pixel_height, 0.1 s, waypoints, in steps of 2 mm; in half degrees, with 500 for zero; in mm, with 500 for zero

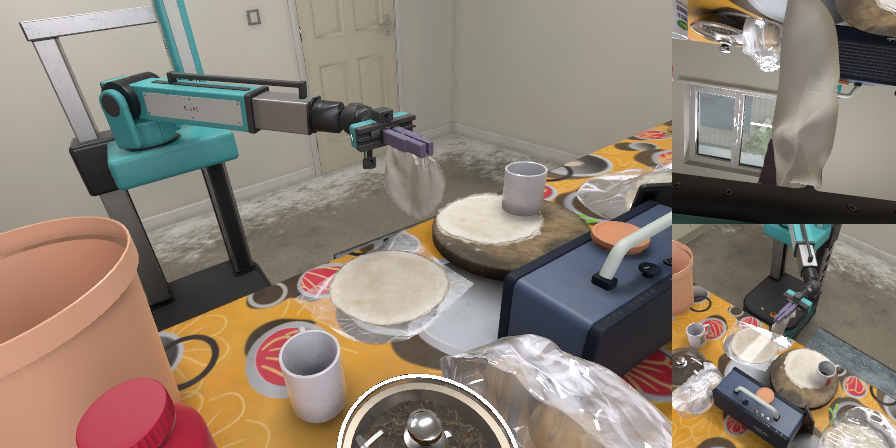R 123 248 665, 41 -1 -91, 91 0 41, 4. Camera 1246, -6 50 87, 99 12 0

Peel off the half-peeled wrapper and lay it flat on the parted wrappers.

R422148499500500500496
